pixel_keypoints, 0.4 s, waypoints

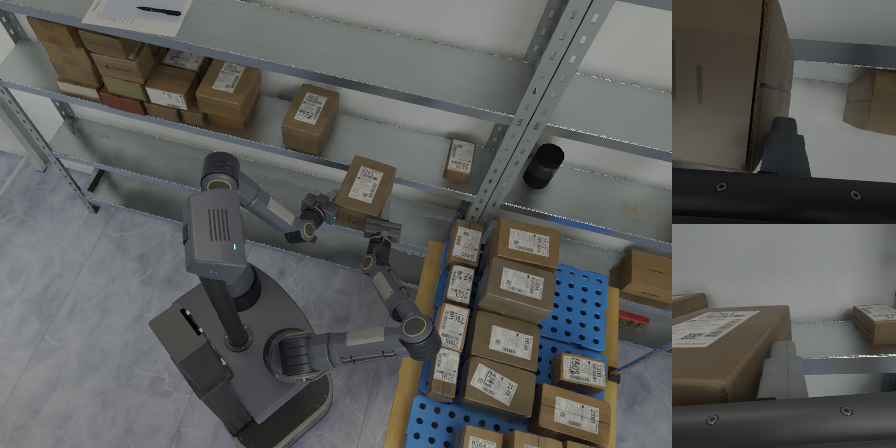R 163 -63 1705, 20 -87 46, 98 18 -8, 0. L -4 -98 1714, 46 -54 71, -88 -40 27, 0. Base. Camera 2583, 2 -48 -87

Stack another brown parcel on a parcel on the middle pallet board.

R539516500539464499548467498 L483483497500453496506457496 B514495472
